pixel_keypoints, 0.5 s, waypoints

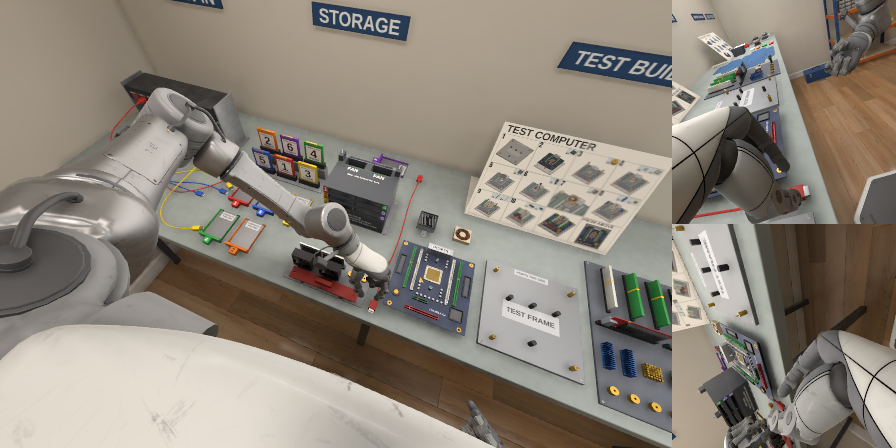R 276 374 551, -43 -87 23, 22 14 96, 9, tips 16 33 135, 16 68 135, 7 47 80, -11 44 71. L 85 179 707, 1 79 61, -97 -13 19, 12, tips 15 -30 134, 16 -70 136, 7 -47 81, -11 -44 72. Base. Head 22 55. Camera 755, 0 -57 -82

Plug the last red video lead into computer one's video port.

R672869498639786503636777493t500500499i500500500m500500500r500500500 L540576523529607543537612545t500500500i500499500m500500500r500500500 B500500500
